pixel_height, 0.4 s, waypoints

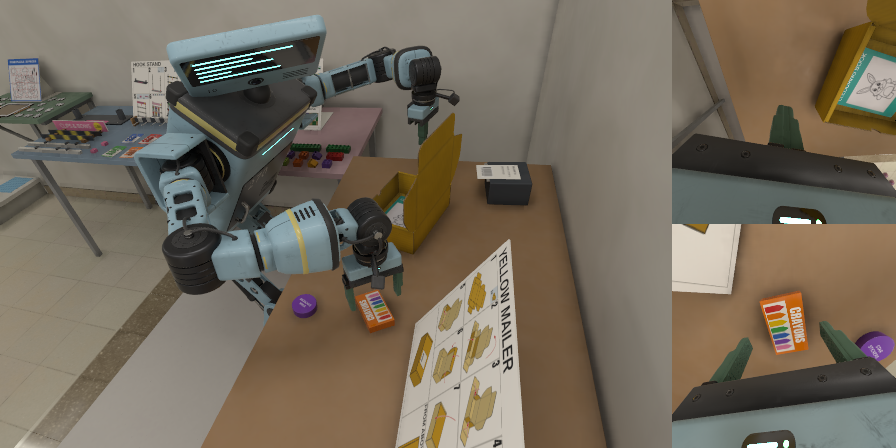R 7 664 580, 1 100 0, -95 1 -31, 95. L 198 578 1107, -1 100 0, -57 -1 -82, 0. Base. Camera 720, -7 62 78, 99 12 0

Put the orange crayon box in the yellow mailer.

R373307018500502500475 L422140142500500500501 B500500500
